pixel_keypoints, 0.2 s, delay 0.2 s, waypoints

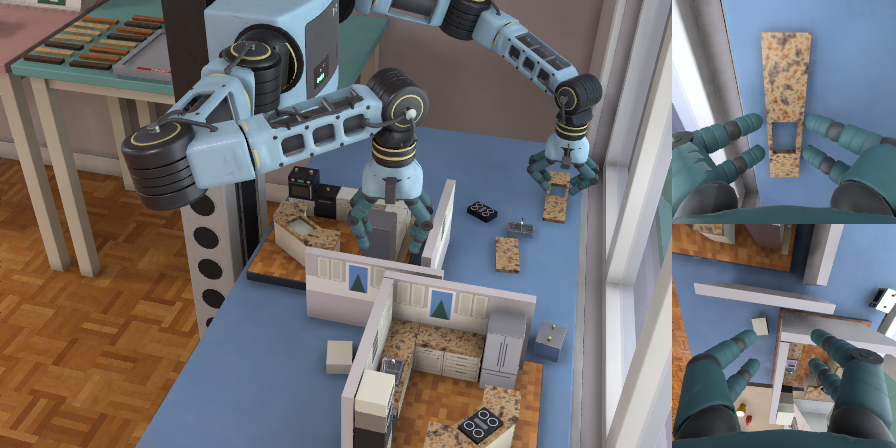R 79 17 1111, 1 81 59, 99 7 -10, 56, tips 19 -36 131, 19 36 131, -19 36 131, -19 -36 131. L 465 -71 1578, 0 81 59, -95 -17 25, 37, tips 19 27 111, 19 -27 111, -19 -27 111, -19 27 111. Base. Camera 894, 0 -81 -59

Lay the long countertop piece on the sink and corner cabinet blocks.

R556412500526513500580518500t500500500i500499499m500500500r500499500 L728388509703459509733465508t500499500i500500500m500500500r500500500 B500500500
